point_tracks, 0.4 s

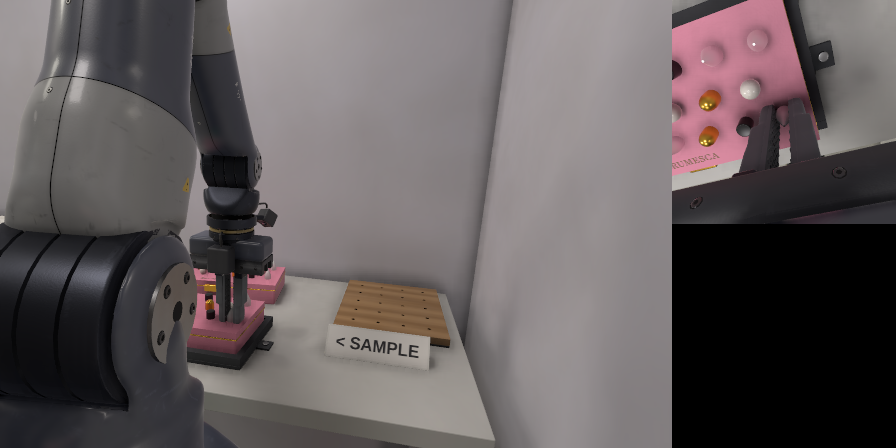R -158 135 569, -6 98 20, 98 9 -15, 11. Base. Camera 1174, 6 -98 -19
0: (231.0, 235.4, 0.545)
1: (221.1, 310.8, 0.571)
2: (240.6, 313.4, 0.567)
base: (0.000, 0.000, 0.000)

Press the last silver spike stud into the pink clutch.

0: (230.6, 232.5, 0.544)
1: (217.6, 307.7, 0.571)
2: (243.3, 311.2, 0.565)
